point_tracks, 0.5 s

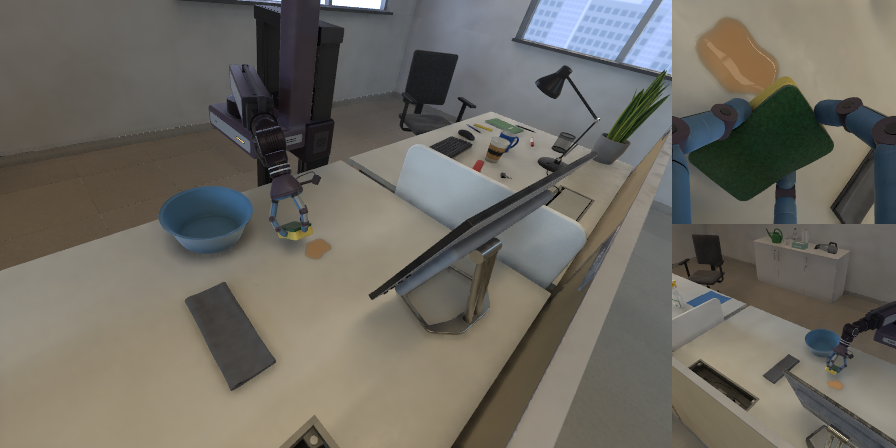R -108 10 879, 27 95 15, -37 24 -90, 57, tips 0 -37 147, 30 17 146, -32 20 147. Camera 653, 14 -77 -63
0: (284.0, 185.5, 0.862)
1: (303.0, 223.3, 0.914)
2: (289.8, 230.2, 0.845)
3: (0.000, -0.037, 0.147)
4: (0.030, 0.017, 0.146)
5: (-0.032, 0.020, 0.147)

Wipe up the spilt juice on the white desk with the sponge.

0: (282.7, 186.7, 0.848)
1: (301.2, 226.7, 0.883)
2: (289.4, 231.2, 0.831)
3: (0.000, -0.032, 0.146)
4: (0.028, 0.015, 0.146)
5: (-0.027, 0.016, 0.145)
